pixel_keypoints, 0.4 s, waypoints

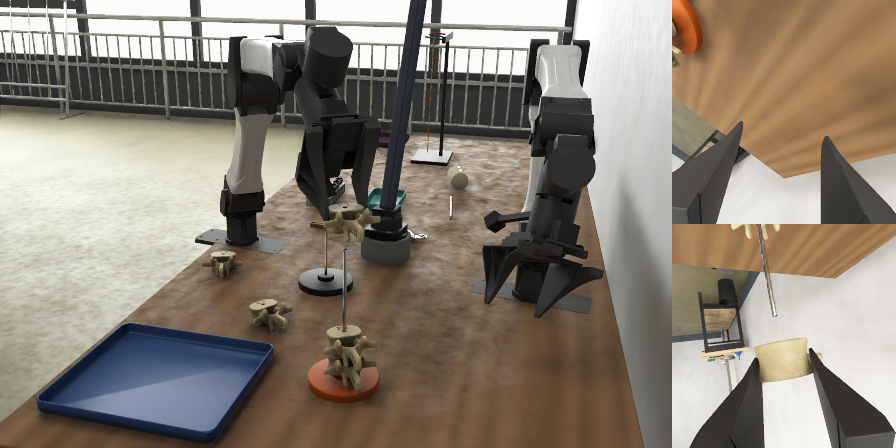R 11 -13 888, 25 78 -57, 96 -10 28, 47. L 245 108 955, -27 96 -9, 93 28 22, 75. Camera 538, 1 -94 -34

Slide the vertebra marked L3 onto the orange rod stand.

R486469525485578528529570527
